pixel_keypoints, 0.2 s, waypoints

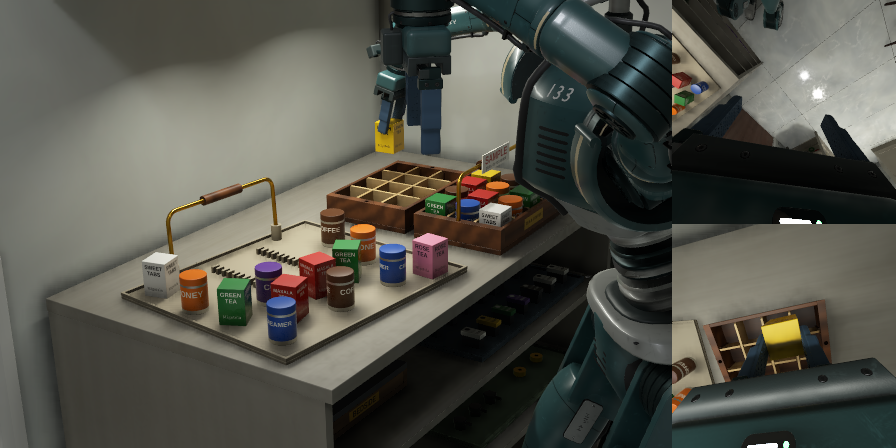R 113 -209 2345, -17 87 47, 56 -31 77, 43. L 98 -108 1269, 3 94 35, 7 34 -94, 110. Base. Camera 776, -3 -94 -35

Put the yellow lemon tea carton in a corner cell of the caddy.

R572272512555355514567345510 L585199500 B500500500
